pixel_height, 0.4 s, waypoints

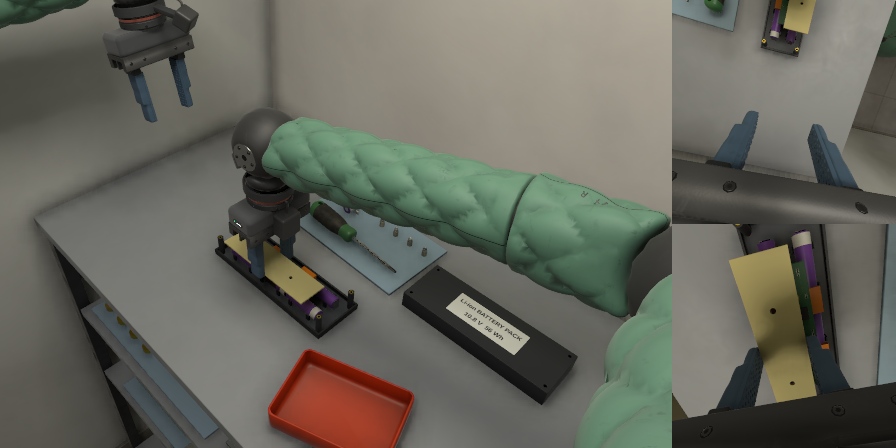R -72 633 623, 0 100 1, 70 0 72, 46. L -235 470 779, 15 98 -13, -70 1 -72, 52. Base. Camera 698, 2 67 74, 100 -4 0

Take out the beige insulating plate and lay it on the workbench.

R218304058500500500495 L167105228 B500500500
